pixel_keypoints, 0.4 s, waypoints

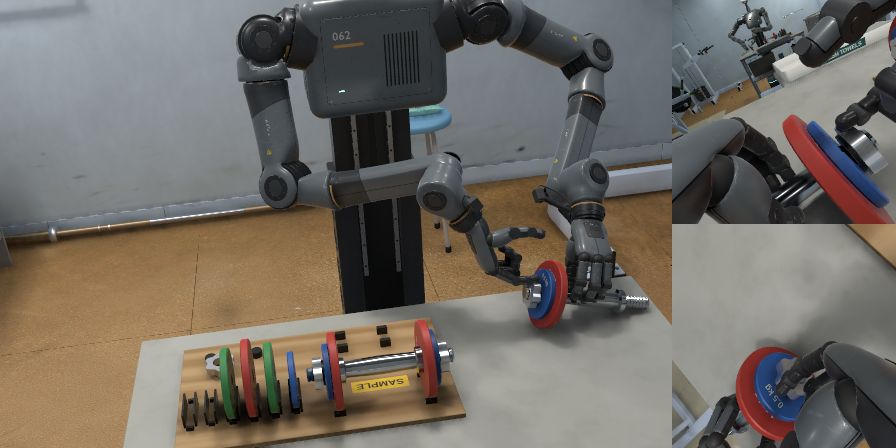R 363 64 1550, 98 11 16, -14 97 19, 46, tips 17 1 124, 27 82 126, 6 44 75, -13 40 66. L 449 126 1578, -15 95 27, -12 -29 95, 23, tips 17 -28 123, 25 -67 125, 6 -68 124, -14 -67 120. Base. Camera 1775, -9 -88 -46

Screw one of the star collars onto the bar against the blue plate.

R631568498697549497689606498t499500500i502517498m500500499r500500500 L748512502731597498737606507t502486497i499511497m500505498r500504500 B500500500
